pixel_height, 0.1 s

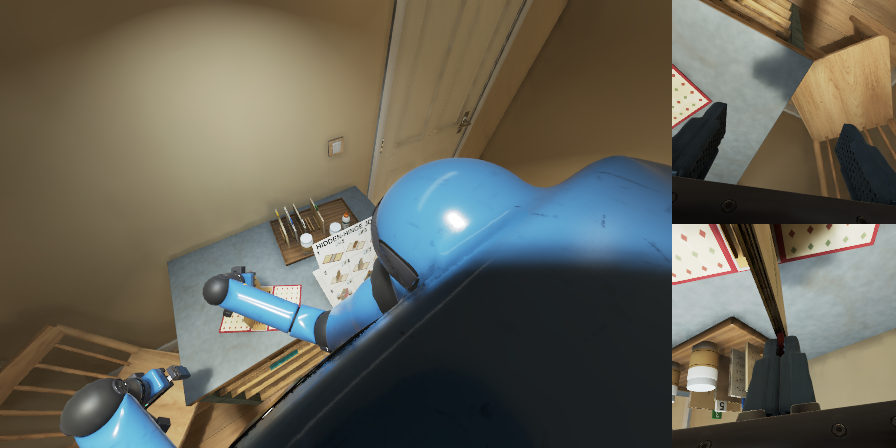R -315 750 373, -2 82 57, -100 0 -4, 4. L -431 699 35, -14 98 13, -68 0 -73, 94. Base. Head -50 50. Camera 902, 0 77 64, 100 0 0

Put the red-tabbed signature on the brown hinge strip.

R249277143500500500499 L163390202 B500500500
